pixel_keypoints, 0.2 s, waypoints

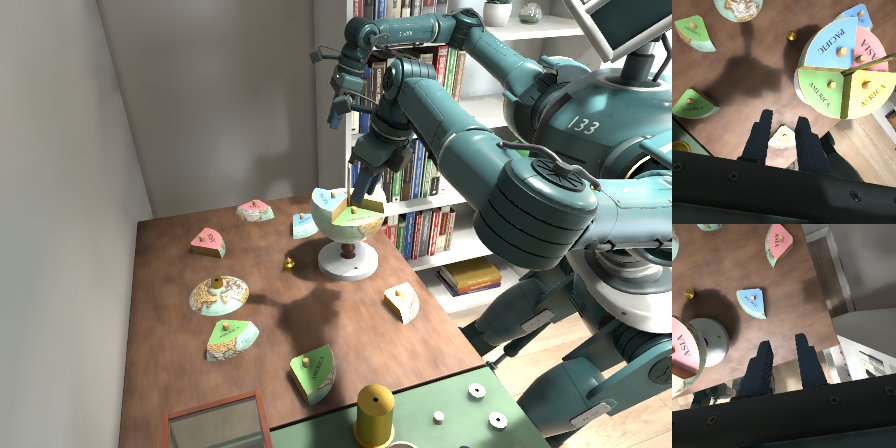R -6 -251 1083, -30 83 46, -19 -53 83, 26. L 48 -57 768, -27 69 67, 57 -44 69, 26. Base. Camera 616, -1 -85 -53

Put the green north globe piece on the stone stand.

R512274499498351499495341499 L551365499533442499519458499 B501497655
